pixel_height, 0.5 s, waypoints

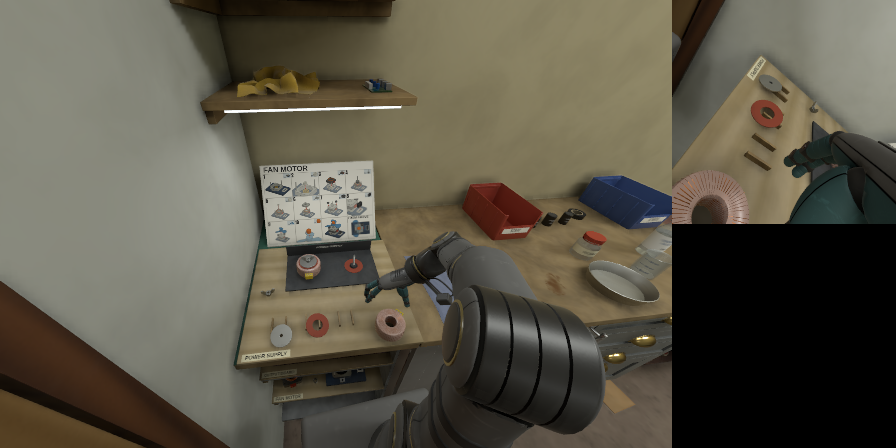R 132 533 356, 0 100 0, -99 0 17, 81, tips 13 -10 103, 18 89 104, 4 89 106. Base. Camera 625, 0 62 79, 100 0 0

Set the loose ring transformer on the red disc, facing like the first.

R392310092499499500500t500501500i500500501m500500500 B500500500
